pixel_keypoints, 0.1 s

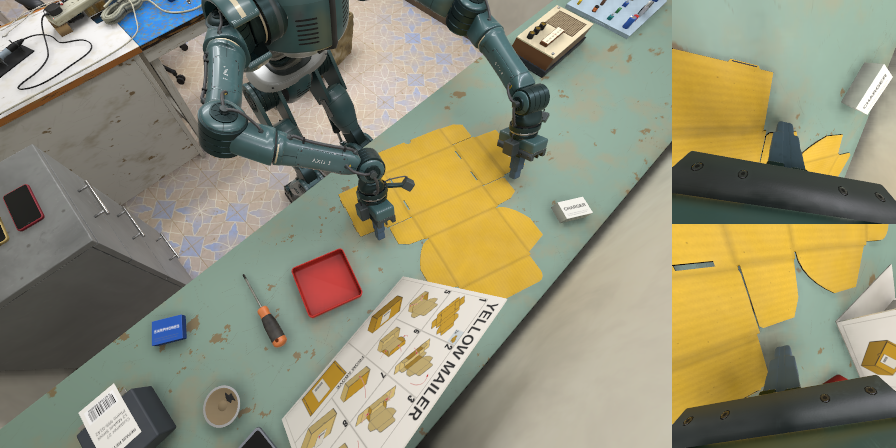R 114 26 805, 21 73 65, 37 56 -75, 0. L 503 -142 871, 20 74 65, 38 55 -74, 0. Base. Camera 1576, -2 -40 -92

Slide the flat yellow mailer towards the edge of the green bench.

R537462516541512514544519515 L683369515679430510671423517 B500500500
